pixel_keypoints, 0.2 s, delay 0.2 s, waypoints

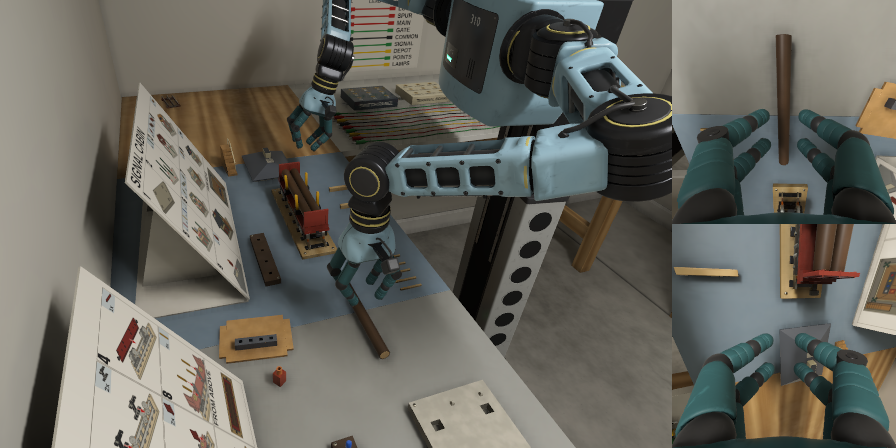R -76 -205 1127, -34 81 48, -88 -9 -47, 22, tips 19 -19 131, 19 19 131, -19 19 131, -19 -19 131. L 44 106 759, -4 81 58, -94 17 -30, 29, tips 19 23 131, 19 -23 131, -19 -23 131, -19 23 132. Base. Camera 588, 4 -82 -58

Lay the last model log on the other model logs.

R460287550467353554454356563t500501500i500500500m500500500r500501500 L530506501513597502537589500t500500500i500500500m500500500r500500500 B500500500
